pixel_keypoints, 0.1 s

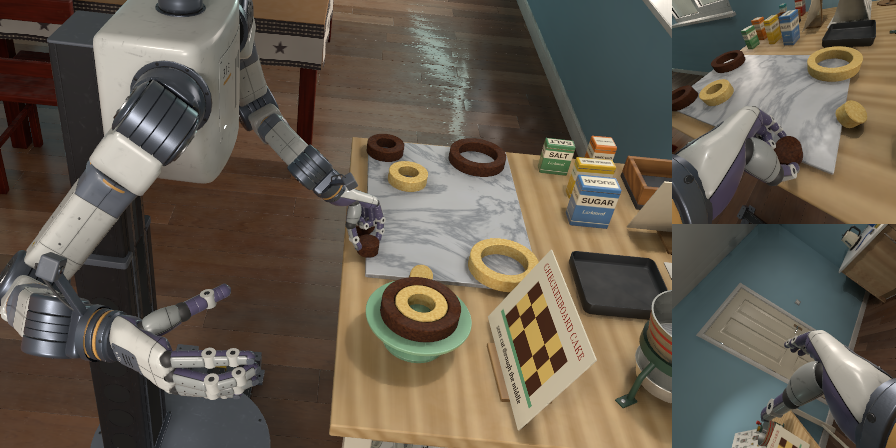R -116 114 833, 94 -28 21, 34 57 -75, 96, tips 15 -12 123, 21 106 124, 4 106 125, -13 107 122, -28 104 102. L 71 34 1623, 18 93 31, -77 33 -55, 27, tips 15 -17 124, 15 -75 125, 6 -43 73, -10 -40 65, -21 -39 58. Base. Camera 1874, 8 -80 -60

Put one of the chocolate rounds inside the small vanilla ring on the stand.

R291700500 L522444500526525503536518497t501488498i502512498m500500497r500500497l501499497 B500500500
